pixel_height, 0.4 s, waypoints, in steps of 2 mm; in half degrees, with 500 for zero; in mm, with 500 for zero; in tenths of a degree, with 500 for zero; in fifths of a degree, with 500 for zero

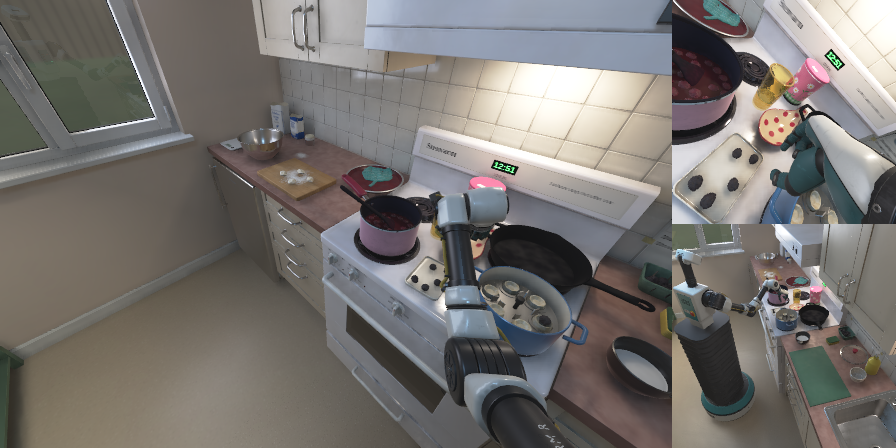R 349 500 542, 0 100 -1, 52 1 85, 19, tips 15 23 124, 15 70 126, 6 43 74, -10 40 66, -22 39 60. Base. Head 2 38. Camera 1564, 0 62 79, 100 0 0

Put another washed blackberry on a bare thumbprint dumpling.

R444234532501490500501t500500501i500500500m500500500r500500500l500500500 B500500500
